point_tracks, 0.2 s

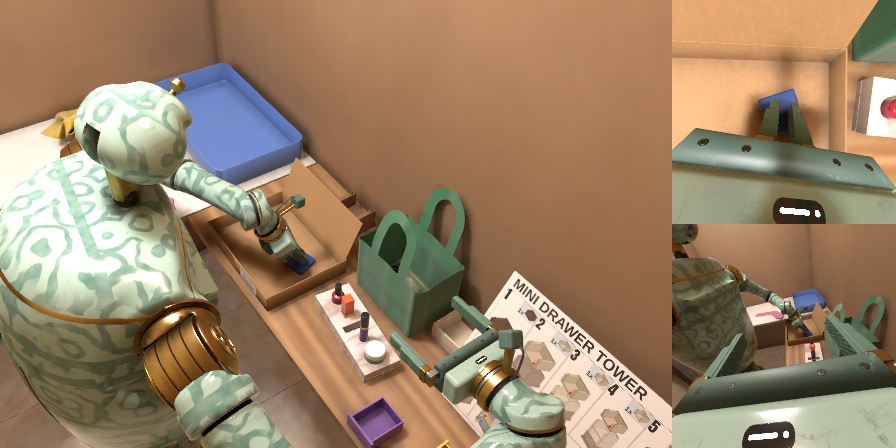R 139 148 995, -57 -53 63, 82 -39 42, 110. L -83 74 1565, 45 50 74, 37 65 -66, 14. Base. Camera 1180, 2 -72 -70
0: (485.0, 376.4, 0.920)
1: (393.8, 342.1, 0.968)
2: (460.4, 302.9, 1.022)
10: (273.2, 229.7, 1.476)
11: (302.3, 259.7, 1.553)
12: (297.4, 249.7, 1.576)
base: (0.000, 0.000, 0.000)

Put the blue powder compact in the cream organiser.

0: (485.3, 376.2, 0.920)
1: (394.1, 341.9, 0.968)
2: (460.7, 302.8, 1.023)
10: (273.2, 229.9, 1.478)
11: (302.0, 259.8, 1.557)
12: (297.1, 249.8, 1.579)
